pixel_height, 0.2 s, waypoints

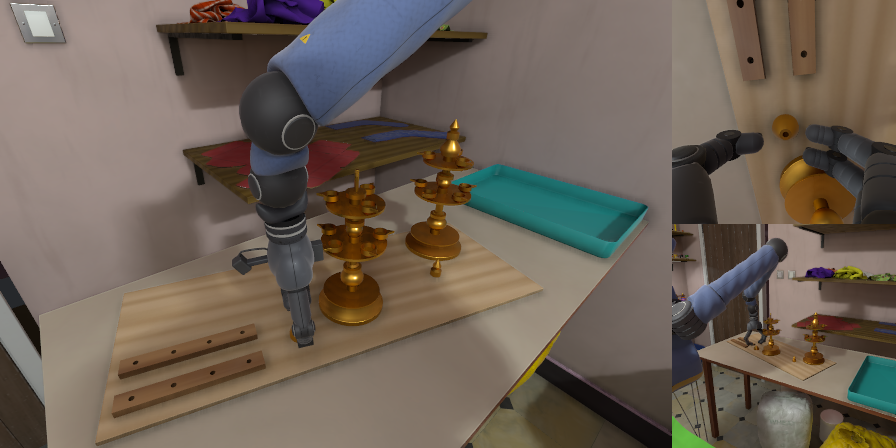R -54 430 425, 7 100 3, -23 -1 97, 47, tips 0 -35 159, 15 34 160, -15 34 160. Camera 478, 1 49 87, 100 -2 0

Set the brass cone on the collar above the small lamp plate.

R300325032500500500499t500500500i500500500m500500500
